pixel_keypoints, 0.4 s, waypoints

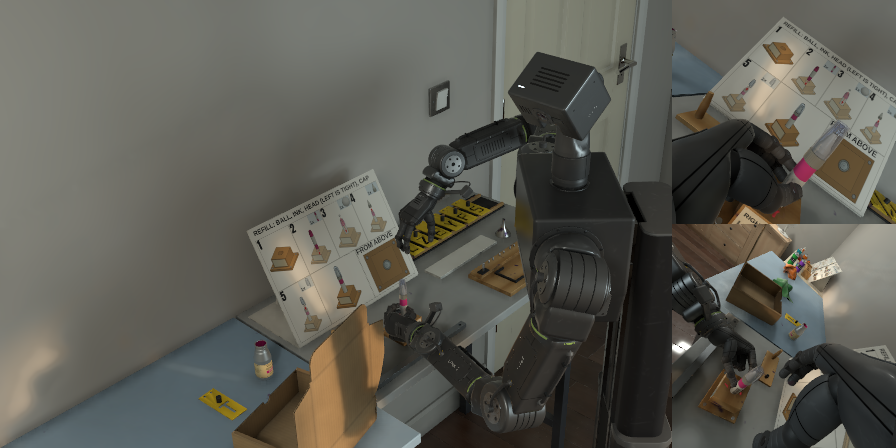R 191 45 2025, 6 87 49, -83 31 -46, 61, tips 13 3 104, 20 76 105, 5 76 105, -8 34 55, -18 33 50. L 155 200 2039, 20 -28 94, 98 4 -20, 10, tips 12 -27 105, 19 -50 105, 4 -49 106, -9 -36 47, -18 -35 42. Base. Camera 1245, -6 -87 -49

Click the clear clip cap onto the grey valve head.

R580459500t500500500i500500500m500500500r500500500l501500499 L558656500573626500557625501t501505499i501490500m501490499r500503504l501501505 B500500500
